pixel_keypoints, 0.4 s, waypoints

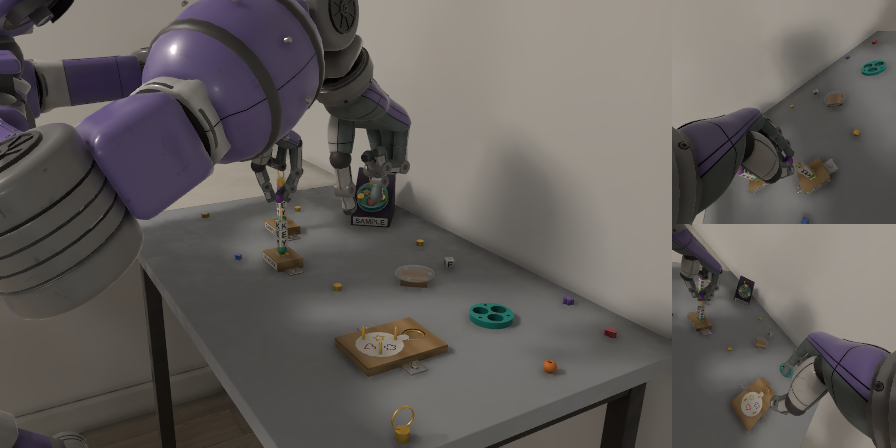R 31 -31 718, 1 94 34, 62 -27 73, 21, tips 15 22 124, 15 72 125, 7 43 74, -10 40 66. L -89 -49 1014, 0 94 34, -88 16 -45, 5, tips 14 -35 124, 24 -56 126, 6 -54 125, -10 -44 55. Base. Camera 1214, 0 -94 -34

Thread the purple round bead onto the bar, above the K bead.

R528291500514464498538448502t499499500i500500501m500500500r500500500 L441346501437462502449460499t502491497i499506498m500503498r500500500
